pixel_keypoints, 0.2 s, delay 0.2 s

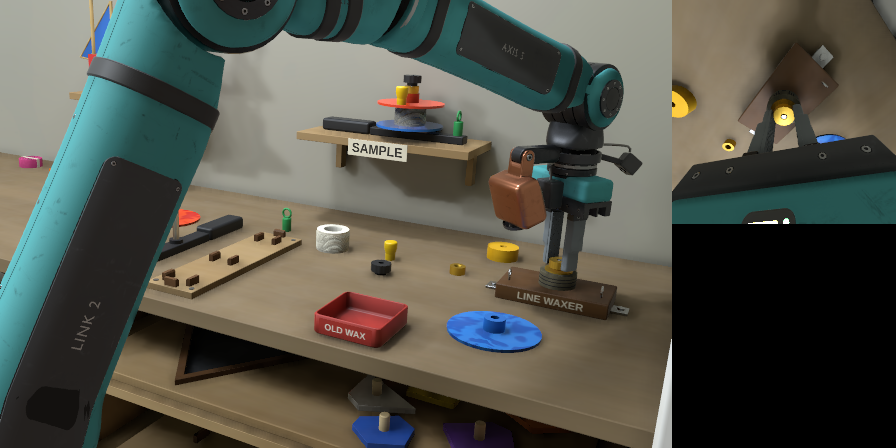R 310 47 997, -4 96 28, 42 27 -87, 26. Camera 370, 4 -96 -28

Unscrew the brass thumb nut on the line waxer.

R732421500707538507736558493
